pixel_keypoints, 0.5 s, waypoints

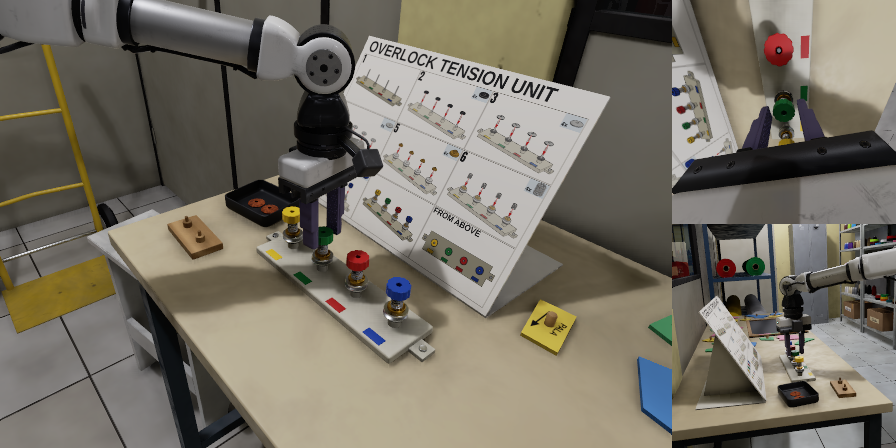R -18 10 622, -2 85 53, -65 39 -66, 37. Camera 417, 3 -84 -54

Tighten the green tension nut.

R486386500494500492476518509
